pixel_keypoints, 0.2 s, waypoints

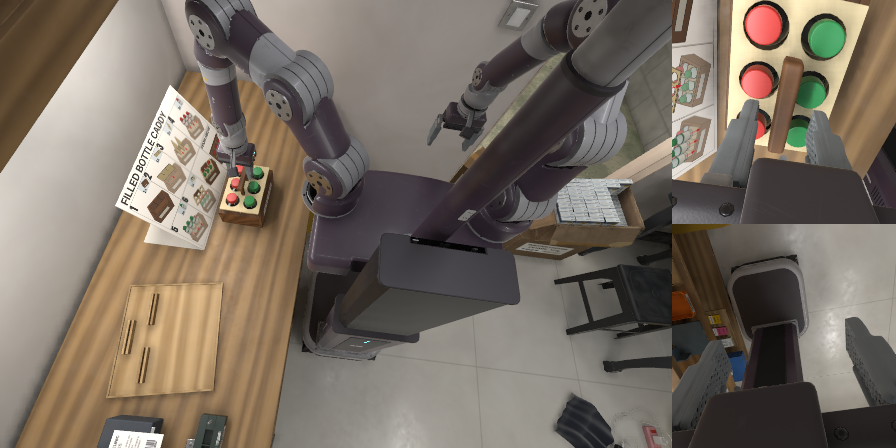R 321 -235 911, -12 42 90, 99 15 6, 94. L -286 -156 965, -13 42 90, 99 15 7, 40. Base. Camera 1019, 12 -42 -90

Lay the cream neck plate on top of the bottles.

R630331500591372500629381500 L402369467420413471398407470 B500500500
